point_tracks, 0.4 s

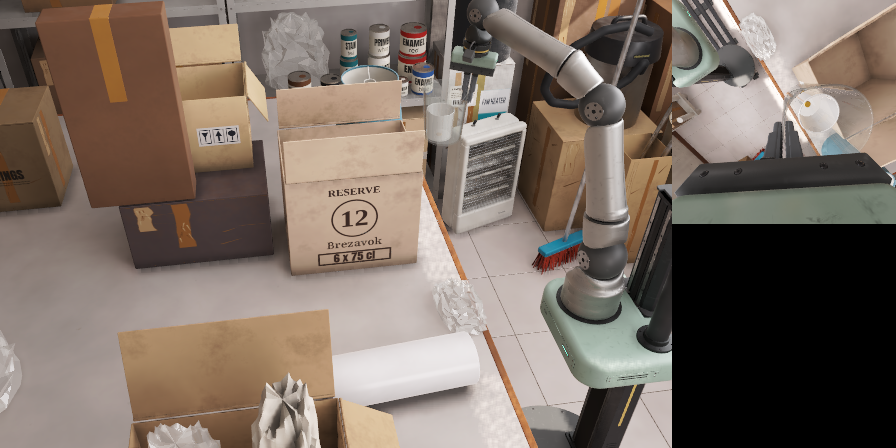R 344 -336 1779, -5 79 61, -95 -23 21, 4. Base. Camera 1372, -2 -78 -62
0: (474.5, 51.4, 1.705)
1: (471.0, 95.5, 1.776)
2: (461.8, 93.8, 1.781)
base: (0.000, 0.000, 0.000)

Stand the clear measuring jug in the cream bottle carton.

0: (467.6, 51.5, 1.707)
1: (464.0, 95.5, 1.778)
2: (454.7, 93.7, 1.783)
